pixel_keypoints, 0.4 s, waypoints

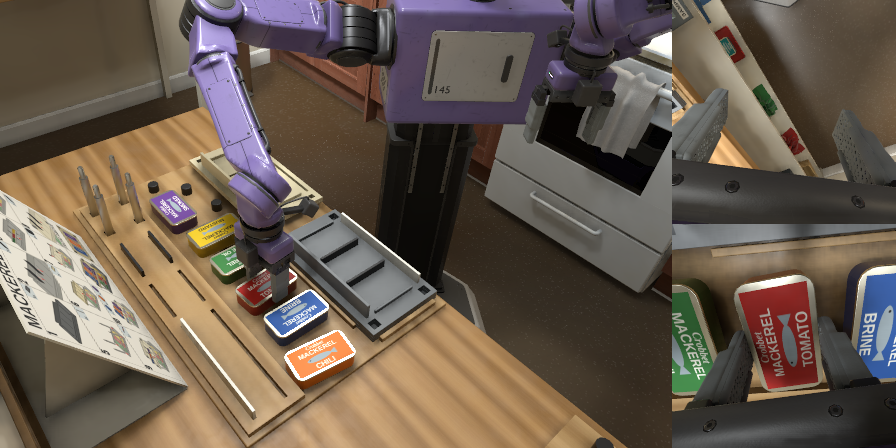R -120 101 957, -3 75 66, 72 48 -50, 58. L 383 -154 943, -4 74 67, 100 0 6, 94. Base. Camera 757, 4 -74 -67

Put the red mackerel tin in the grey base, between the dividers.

R436465461420536455458557473 L745267501 B500500500
